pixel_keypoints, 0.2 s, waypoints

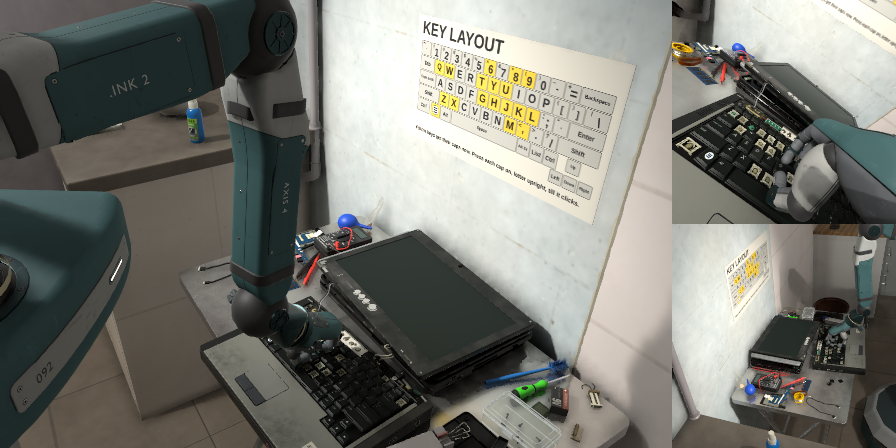R -37 228 925, -9 77 63, 81 -31 50, 6, tips 18 31 106, 18 60 108, 6 44 69. Base. Camera 695, 0 -86 -51

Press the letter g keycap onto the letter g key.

R483629500472704501483696499t500500499i500499500m500500500 B500500500
